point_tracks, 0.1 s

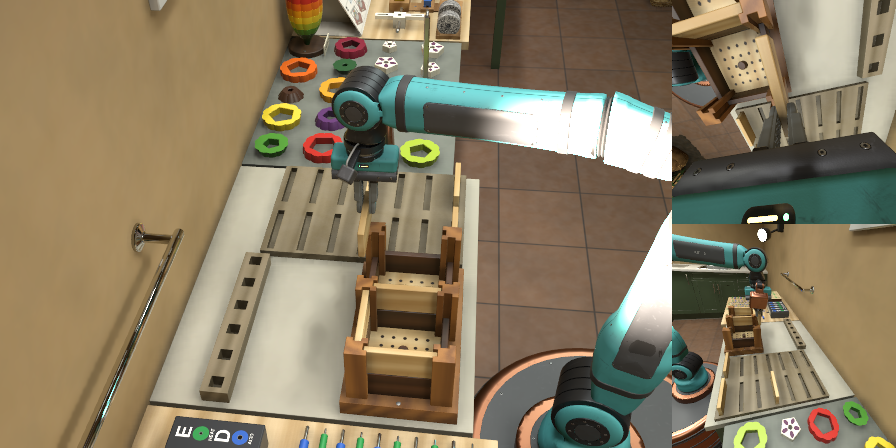R 54 -34 1414, 5 74 67, -99 -6 14, 11. Camera 1928, -5 -75 -66
0: (363.9, 150.0, 1.334)
1: (374.0, 204.5, 1.412)
2: (356.9, 203.5, 1.416)

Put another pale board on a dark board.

0: (369.8, 162.2, 1.314)
1: (376.8, 217.1, 1.392)
2: (365.5, 216.4, 1.395)
